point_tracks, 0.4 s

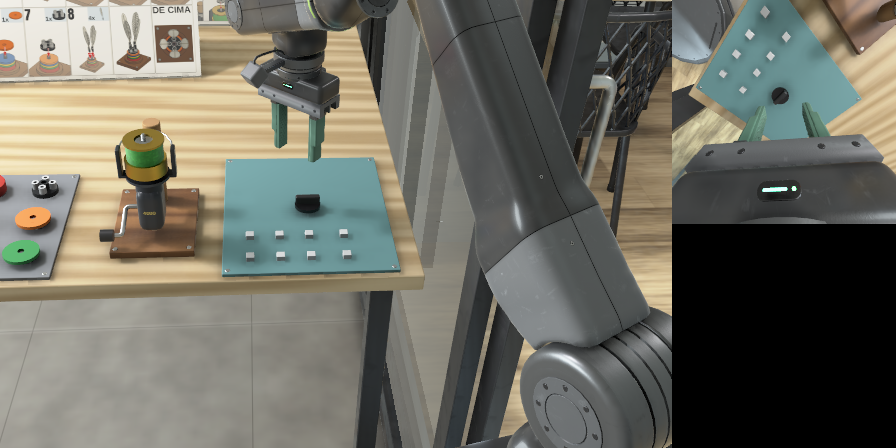R -57 -116 1173, -4 80 60, -81 -37 44, 52. Base. Camera 734, 4 -80 -60
0: (297.8, 69.7, 1.101)
1: (316.2, 152.5, 1.157)
2: (277.5, 136.4, 1.189)
base: (0.000, 0.000, 0.000)

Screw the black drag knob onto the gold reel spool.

0: (308.8, 105.6, 1.141)
1: (328.6, 181.7, 1.202)
2: (286.5, 169.1, 1.225)
